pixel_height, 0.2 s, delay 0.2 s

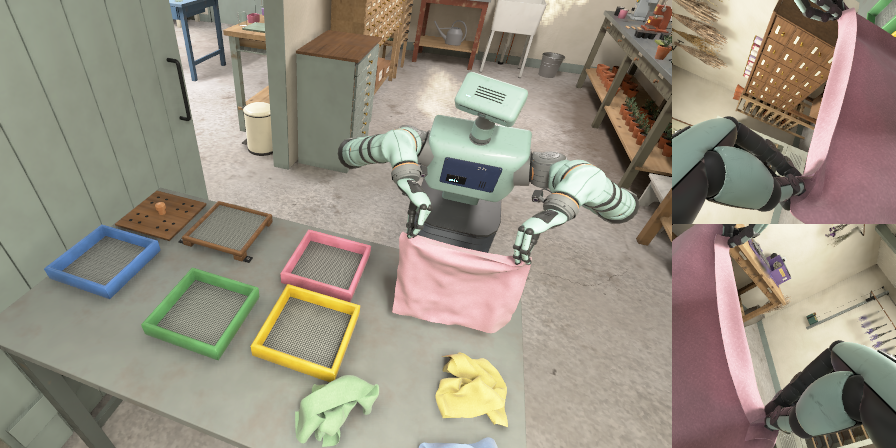R 193 551 656, -14 91 -40, 39 -32 -86, 0, tips 10 35 105, 15 40 105, 4 44 106. L 412 552 581, -14 91 -40, 84 32 44, 0, tips 16 -39 104, 17 -48 105, 4 -33 101. Base. Camera 858, 3 63 77, 100 -4 0

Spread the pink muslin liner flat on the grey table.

R411231307t505520492i501488495m500493497 L522259306t501473484i499521490m500503498 B500500500
